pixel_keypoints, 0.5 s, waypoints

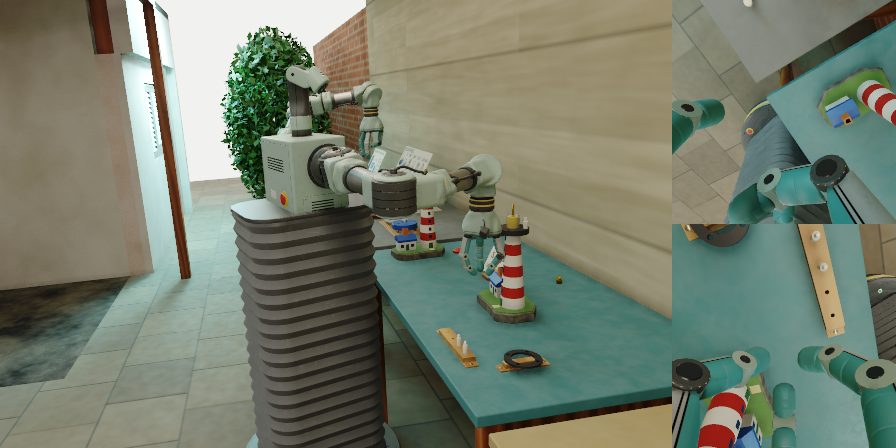R 359 110 1367, 5 97 23, -76 -11 64, 25, tips 0 -20 147, 18 10 146, -18 10 147. L 149 -282 2224, 6 97 23, 99 -9 12, 76, tips 0 -26 104, 49 -28 147, -49 -28 146. Base. Camera 643, -7 -97 -23

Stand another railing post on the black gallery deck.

R620570480627642482614637479t500501500i500500500m500499500 L534349500t500500499i500500500m500500500 B500500500
